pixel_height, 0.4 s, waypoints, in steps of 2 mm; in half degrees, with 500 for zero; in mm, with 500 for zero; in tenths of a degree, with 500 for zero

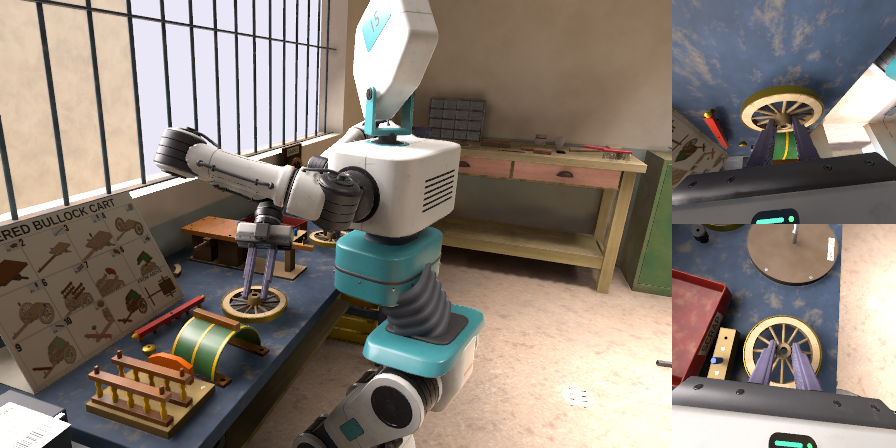R 6 486 1433, 15 88 44, 94 1 -34, 29. L -164 485 969, -7 74 -67, 99 0 -10, 29. Base. Camera 1334, 1 31 95, 100 -4 0

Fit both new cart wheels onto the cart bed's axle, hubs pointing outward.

R309214452457493522471 L233262452549519501471 B500500500
